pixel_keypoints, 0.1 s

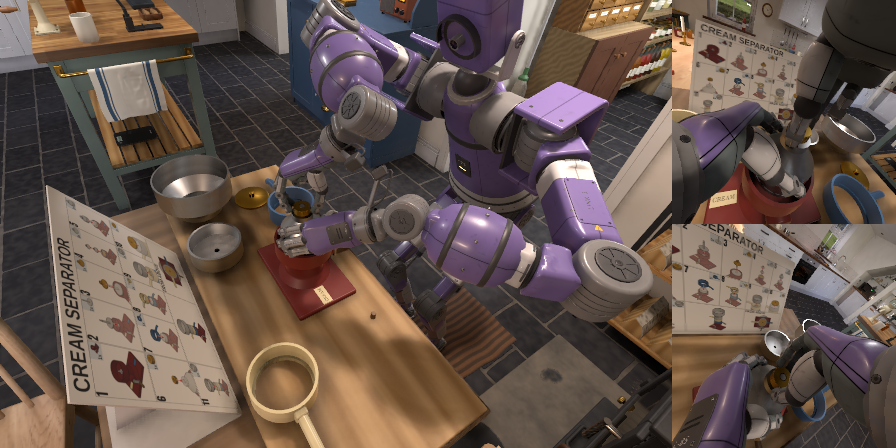R -65 -35 693, -4 73 68, -98 -18 13, 34, tips 14 22 124, 25 70 125, 6 71 125, -10 42 56. L -63 6 727, -45 -2 89, 84 -34 42, 83, tips 15 3 125, 22 -94 126, 4 -96 126, -12 -92 121. Base. Camera 667, 4 -73 -69

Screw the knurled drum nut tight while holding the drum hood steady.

R464390500480468515452475487t500501500i499501500m500500500r500499505 L494506501486492497447514506t499482502i498508500m500506500r501505500 B500500500
